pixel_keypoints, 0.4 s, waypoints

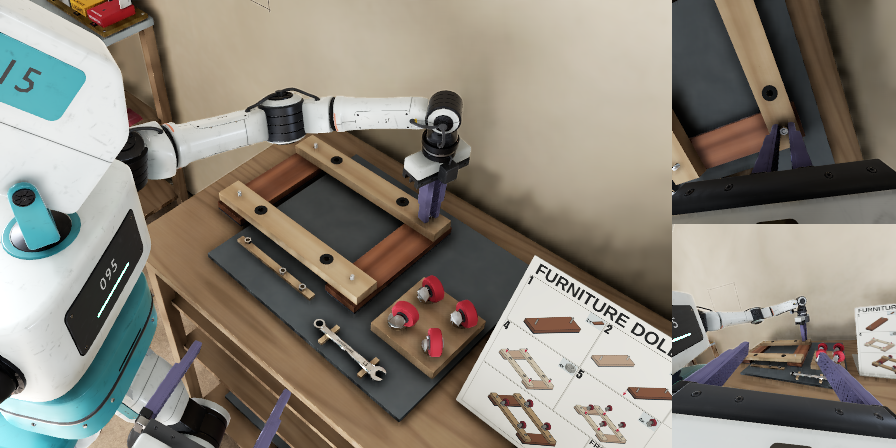R -135 209 932, 36 -63 69, 88 47 -3, 128. L 193 -23 1408, -1 69 73, 84 -39 39, 16. Base. Camera 1076, 1 -69 -73

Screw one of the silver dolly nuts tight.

L598418500596478499585486501 B500500500
